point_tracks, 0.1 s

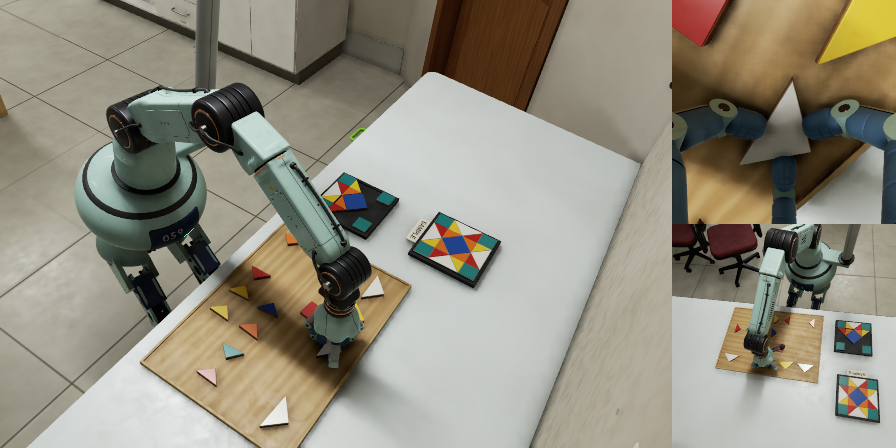R -8 260 1177, -9 69 72, 86 42 -30, 29, tips 0 -22 132, 19 11 132, -19 11 132. Base. Camera 1036, 8 -69 -72
0: (336.6, 314.1, 1.092)
1: (321.5, 341.5, 1.185)
2: (341.3, 352.8, 1.170)
3: (0.000, -0.022, 0.132)
4: (0.019, 0.011, 0.132)
5: (-0.019, 0.011, 0.132)
base: (0.000, 0.000, 0.000)

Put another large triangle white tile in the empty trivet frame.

0: (336.6, 314.1, 1.091)
1: (324.5, 343.2, 1.182)
2: (338.2, 351.0, 1.172)
3: (0.000, -0.016, 0.129)
4: (0.011, 0.007, 0.127)
5: (-0.012, 0.007, 0.127)
